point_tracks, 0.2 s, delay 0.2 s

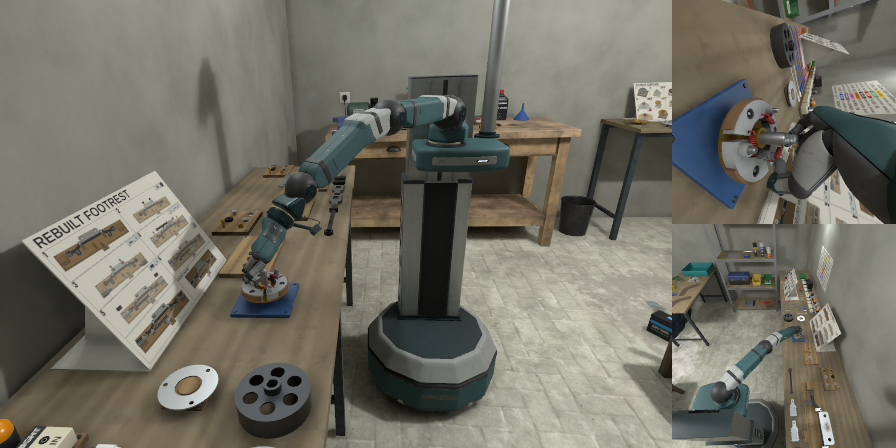R -198 120 878, -55 76 36, -13 34 -93, 14, tips 16 27 107, 17 66 108, 6 45 63. Base. Camera 508, -4 -92 -39
0: (273.7, 236.6, 0.835)
1: (250.0, 272.5, 0.893)
2: (245.0, 279.5, 0.862)
3: (0.016, 0.027, 0.107)
4: (0.017, 0.066, 0.108)
5: (0.006, 0.045, 0.063)
base: (0.000, 0.000, 0.000)

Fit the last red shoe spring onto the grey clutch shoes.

0: (273.4, 236.6, 0.836)
1: (249.2, 274.1, 0.888)
2: (246.1, 278.2, 0.869)
3: (0.016, 0.032, 0.105)
4: (0.018, 0.061, 0.105)
